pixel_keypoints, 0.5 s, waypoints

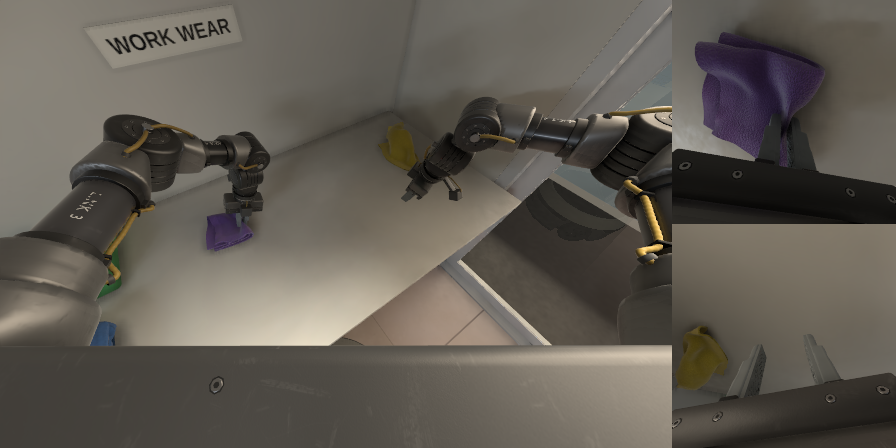R 231 -102 699, -12 26 96, -59 76 -28, 46. L -328 -6 781, -34 65 68, 84 -11 54, 9. Base. Head 0 56. Camera 668, 0 -56 -83

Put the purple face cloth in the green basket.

R593423501578439501567461501 L396452454401491461394493469 B500500500 E503499
